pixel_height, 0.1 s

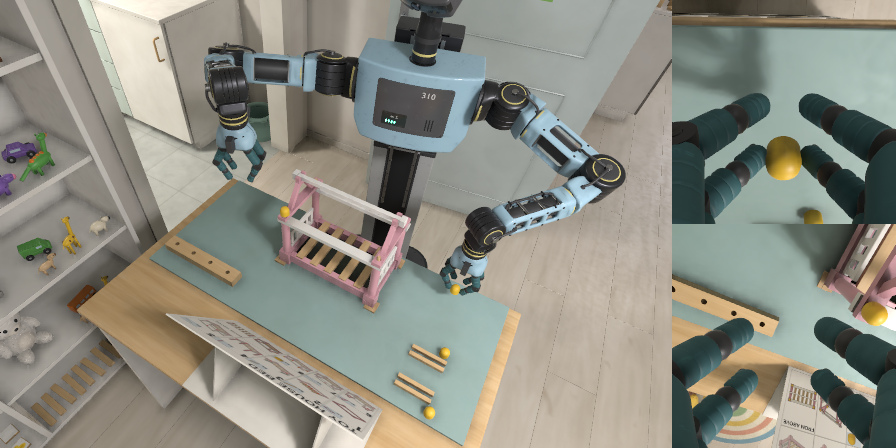R -193 641 744, 0 100 0, 99 0 -12, 35, tips 19 -25 131, 19 26 131, -19 25 131, -19 -25 131. L 367 881 606, 0 100 -1, 87 0 -50, 16, tips 19 16 131, 19 -16 131, -19 -18 131, -19 18 131. Base. Camera 961, 4 74 67, 100 -5 0

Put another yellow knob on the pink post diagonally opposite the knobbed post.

R241170319i500500500m500500501r500499499 L447256147501500500501t501501500i500499500m500503499r500496499 B500500500
